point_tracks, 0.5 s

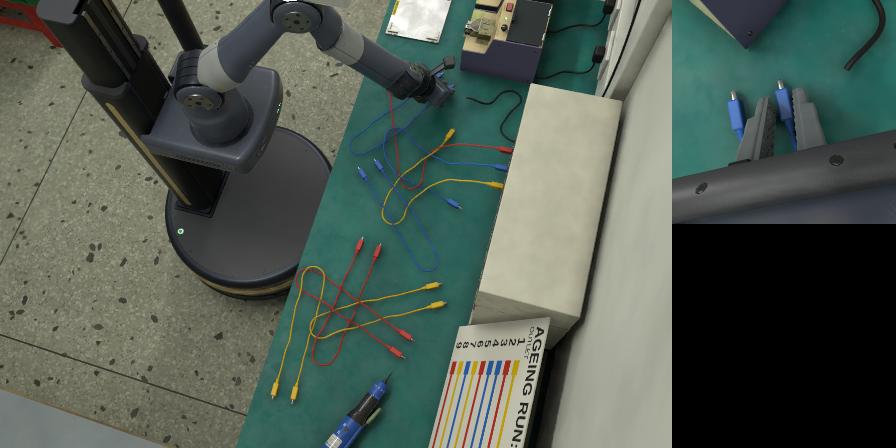R 276 -340 1700, 57 -8 82, 61 71 -35, 19. Base. Camera 2248, -11 -36 -92
0: (423.1, 83.0, 1.602)
1: (440.1, 82.3, 1.707)
2: (450.4, 92.2, 1.693)
base: (0.000, 0.000, 0.000)

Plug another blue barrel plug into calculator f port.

0: (423.0, 83.3, 1.603)
1: (442.4, 85.0, 1.705)
2: (447.7, 90.1, 1.698)
